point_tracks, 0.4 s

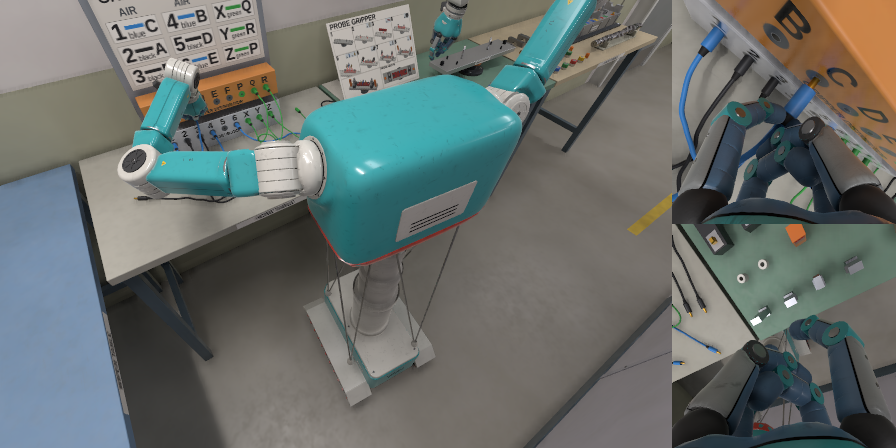R 328 -558 1067, -16 51 85, 72 65 -25, 0, tips 0 18 95, 15 0 123, 0 -16 67, -15 0 123. L -453 -344 1031, -28 17 94, -44 -90 3, 0, tips 0 -18 95, 7 0 120, 0 16 67, -9 0 120. Base. Camera 1597, 1 -62 -78
0: (451.2, 15.7, 0.965)
1: (432.0, 52.3, 1.069)
2: (436.8, 55.4, 1.064)
3: (0.000, 0.018, 0.095)
4: (0.015, 0.000, 0.123)
5: (0.000, -0.016, 0.067)
6: (-0.015, 0.000, 0.123)
10: (187.1, 94.8, 0.918)
11: (191.6, 112.6, 1.031)
12: (194.2, 118.1, 1.031)
13: (0.000, -0.018, 0.095)
14: (0.007, 0.000, 0.120)
15: (0.000, 0.016, 0.067)
16: (-0.009, 0.000, 0.120)
base: (0.000, 0.000, 0.000)

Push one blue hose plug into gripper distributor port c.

3: (0.000, 0.023, 0.084)
5: (0.000, -0.016, 0.075)
10: (186.5, 93.2, 0.916)
11: (191.0, 111.1, 1.030)
12: (193.7, 116.7, 1.029)
13: (0.000, -0.024, 0.085)
14: (-0.005, 0.000, 0.112)
15: (0.000, 0.017, 0.076)
16: (0.003, 0.000, 0.113)
